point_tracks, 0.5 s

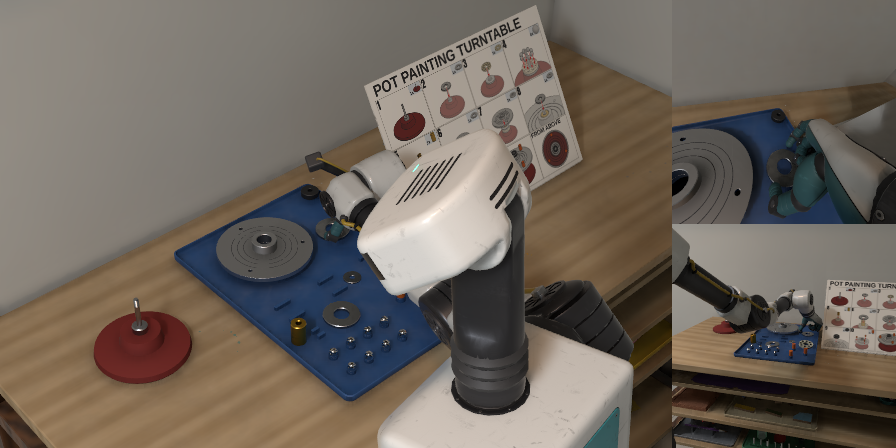R -12 1 1898, -37 72 59, 6 -61 79, 38, tips 15 10 114, 15 83 115, 6 44 74, -10 41 66, -21 39 60. Base. Camera 1930, 0 -79 -62
0: (355.0, 170.8, 1.828)
1: (327.1, 233.9, 1.875)
2: (329.2, 213.0, 1.921)
3: (0.015, 0.010, 0.114)
4: (0.015, 0.083, 0.115)
5: (0.006, 0.044, 0.074)
6: (-0.010, 0.041, 0.066)
7: (-0.021, 0.039, 0.060)
base: (0.000, 0.000, 0.000)

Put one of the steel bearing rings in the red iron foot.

0: (356.2, 177.0, 1.837)
1: (328.3, 239.5, 1.885)
2: (330.4, 218.7, 1.931)
3: (0.016, 0.011, 0.114)
6: (-0.010, 0.040, 0.066)
